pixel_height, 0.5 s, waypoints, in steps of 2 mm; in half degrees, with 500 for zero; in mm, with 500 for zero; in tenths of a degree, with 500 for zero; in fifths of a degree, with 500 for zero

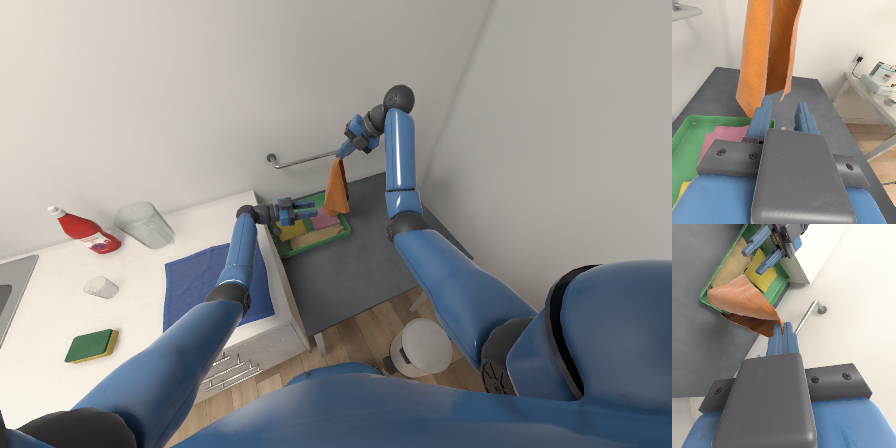R 16 423 610, -62 77 16, -76 -64 12, 2. L -85 615 549, 95 15 28, 28 0 -96, 36. Base. Head -10 52. Camera 1630, 0 79 61, 100 0 0

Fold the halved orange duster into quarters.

R340153604500500500499 L320207505498504506500 B500500500
